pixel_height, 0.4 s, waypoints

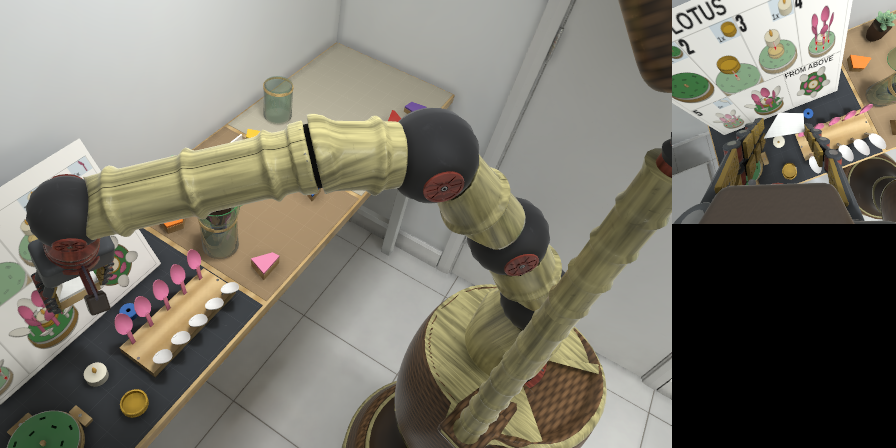R -326 731 467, -27 93 25, 78 6 62, 63. Camera 950, 8 76 65, 99 -10 0

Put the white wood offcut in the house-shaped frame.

R130229261490494504492
